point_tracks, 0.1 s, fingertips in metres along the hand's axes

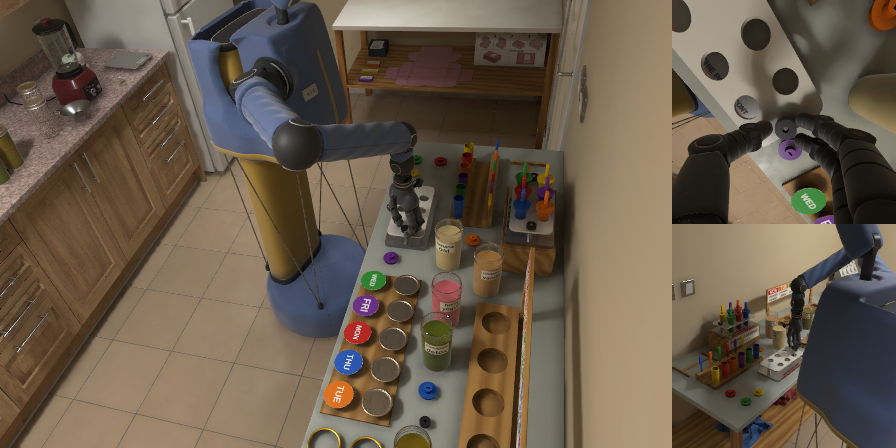R 229 6 1887, 11 73 68, 61 49 -63, 29, tips 0 -27 176, 15 25 178, -15 25 178. Base. Camera 1397, -11 -73 -68
0: (402.6, 197.7, 1.805)
1: (398.7, 221.3, 1.902)
2: (408.7, 228.6, 1.871)
3 thumb: (0.000, -0.027, 0.176)
4 index: (0.015, 0.025, 0.178)
5 middle: (-0.015, 0.025, 0.178)
base: (0.000, 0.000, 0.000)

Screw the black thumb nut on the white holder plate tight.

0: (402.6, 197.7, 1.805)
1: (401.4, 222.6, 1.896)
2: (406.0, 227.3, 1.877)
3 thumb: (0.000, -0.016, 0.176)
4 index: (0.015, 0.013, 0.178)
5 middle: (-0.015, 0.013, 0.178)
